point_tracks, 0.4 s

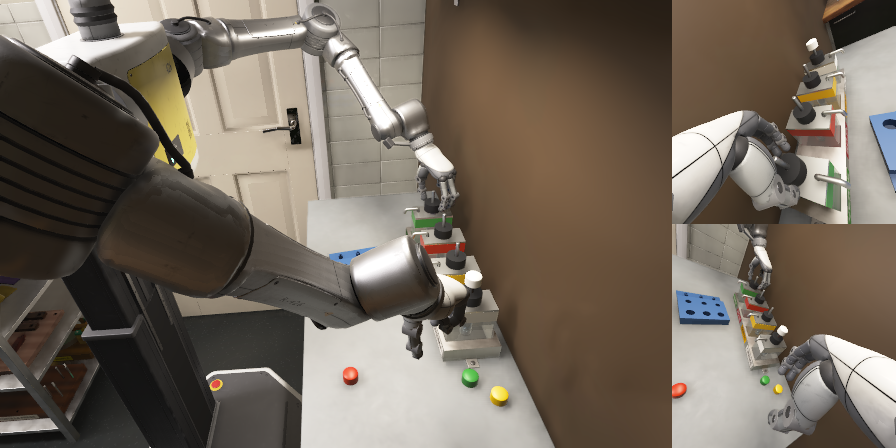R 142 170 644, 7 82 57, 68 -46 57, 52, tips 13 16 134, 26 85 135, 7 85 135, -11 44 71. L 263 -63 1132, 6 82 57, -66 -40 64, 51, tips 13 -17 134, 26 -84 136, 7 -84 135, -11 -44 71. Base. Camera 1615, -7 -82 -57
0: (432.4, 275.3, 0.576)
1: (414.2, 348.5, 0.623)
2: (440.3, 320.0, 0.664)
3: (0.013, 0.016, 0.134)
4: (0.026, 0.085, 0.135)
5: (0.007, 0.085, 0.135)
6: (-0.011, 0.044, 0.071)
10: (435.9, 159.6, 1.063)
11: (421.9, 195.1, 1.154)
12: (443.3, 204.7, 1.109)
13: (0.013, -0.017, 0.134)
14: (0.026, -0.084, 0.136)
15: (0.007, -0.084, 0.135)
16: (-0.011, -0.044, 0.071)
base: (0.000, 0.000, 0.000)

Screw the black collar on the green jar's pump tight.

0: (431.9, 274.3, 0.576)
1: (413.6, 347.6, 0.624)
2: (439.9, 319.1, 0.665)
10: (434.8, 159.2, 1.063)
11: (418.2, 198.2, 1.141)
12: (445.2, 200.6, 1.122)
14: (0.026, -0.085, 0.136)
